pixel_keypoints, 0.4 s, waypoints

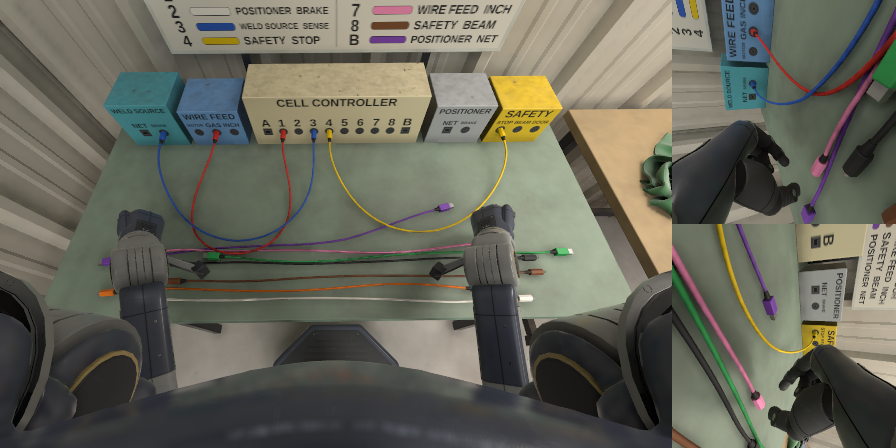R 364 24 629, 71 26 66, -10 -88 46, 12, tips 15 28 124, 15 66 125, 7 43 74, -10 41 66, -21 39 59. L -437 38 621, -71 32 63, 0 89 -46, 12, tips 16 -28 125, 15 -66 126, 6 -43 74, -9 -40 66, -21 -39 59. Base. Head 0 63. Camera 621, 0 -45 -89

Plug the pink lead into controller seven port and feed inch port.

R628504554651534545646512549t501500500i500500500m500500500r500500500l500501499 L322507557304542549309519552t500500500i500500500m500500500r500500500l500500500 B500500500
